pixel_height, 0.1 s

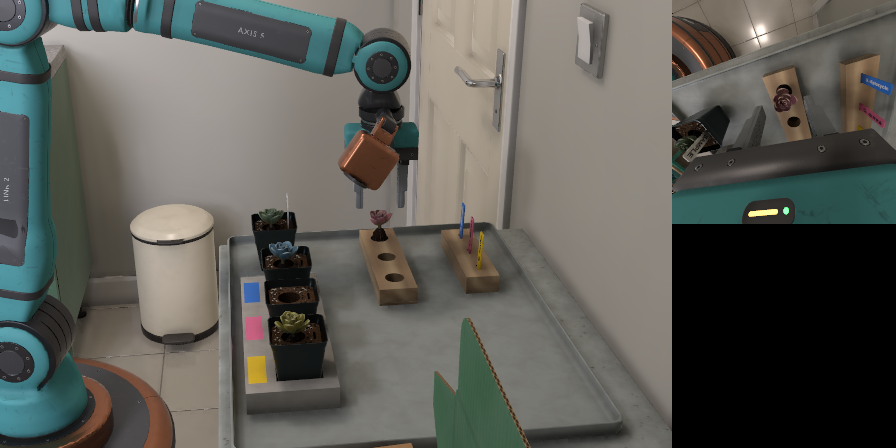R 66 554 1333, 0 100 0, 100 0 5, 54. Camera 651, 0 41 91, 100 1 0

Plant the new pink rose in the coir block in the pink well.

R380201094500500500501
